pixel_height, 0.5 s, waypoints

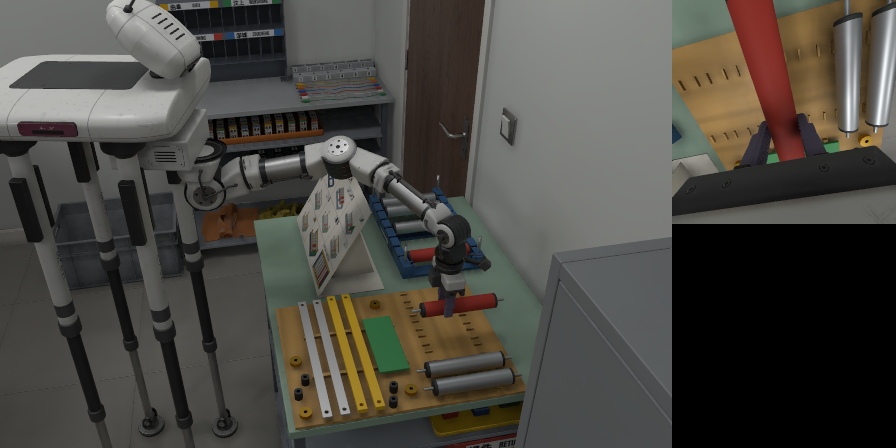R 254 1058 1258, 0 100 0, 18 0 -98, 37. Base. Camera 1169, -1 54 84, 100 2 0

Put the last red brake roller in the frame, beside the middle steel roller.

R440255129500500500490 B500500500
